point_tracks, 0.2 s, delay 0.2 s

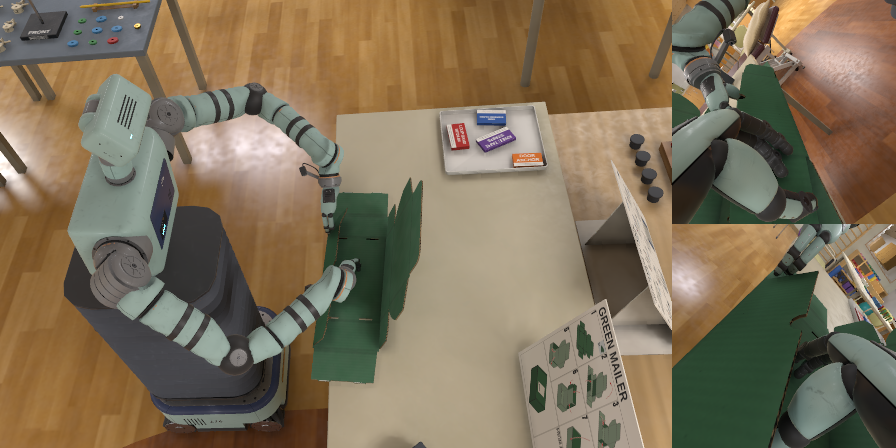R 36 158 1747, 15 55 82, 24 -83 51, 81, tips 16 -6 102, 18 89 104, -2 85 105. L -16 0 1842, 12 67 73, 1 -74 68, 32, tips 13 -12 104, 18 -66 106, 5 -46 99. Base. Camera 1519, -11 -59 -80
0: (342.1, 259.2, 1.648)
1: (344.0, 297.9, 1.722)
2: (352.4, 265.4, 1.773)
3: (0.016, -0.006, 0.102)
4: (0.018, 0.089, 0.104)
5: (-0.002, 0.085, 0.105)
10: (323.9, 193.2, 1.754)
11: (329.4, 216.4, 1.859)
12: (329.2, 229.7, 1.824)
13: (0.013, -0.012, 0.104)
14: (0.018, -0.066, 0.106)
15: (0.005, -0.046, 0.099)
base: (0.000, 0.000, 0.000)

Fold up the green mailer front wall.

0: (344.4, 261.5, 1.664)
1: (344.7, 301.2, 1.733)
2: (352.5, 269.7, 1.788)
3: (0.012, -0.010, 0.103)
5: (0.010, 0.087, 0.107)
10: (326.3, 197.3, 1.771)
11: (331.0, 216.9, 1.884)
12: (331.9, 235.7, 1.835)
13: (0.013, -0.011, 0.105)
14: (0.017, -0.067, 0.106)
15: (0.000, -0.086, 0.105)
base: (0.000, 0.000, -0.001)
